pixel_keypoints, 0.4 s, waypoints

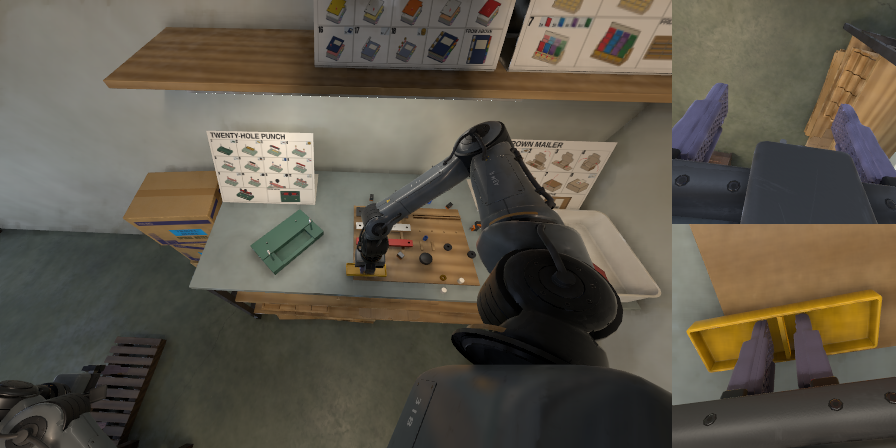R 112 166 828, 0 53 85, 100 3 -2, 22. L -537 406 527, 0 53 85, 0 -85 53, 94. Base. Camera 813, 0 -53 -85

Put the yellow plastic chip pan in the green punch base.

R533545499526565499532566499 L219766500 B500500500
